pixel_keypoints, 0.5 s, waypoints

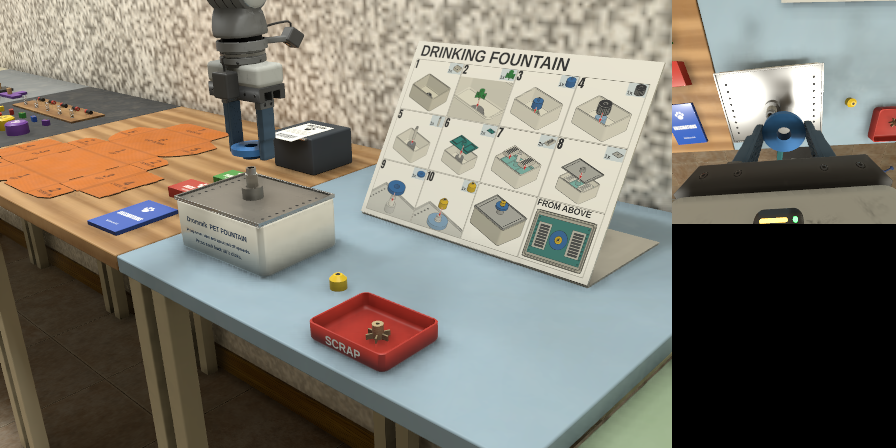R -121 -110 1061, 5 93 36, 72 22 -66, 57. Camera 444, -6 -93 -37

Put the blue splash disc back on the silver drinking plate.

R405270526399387521428398529
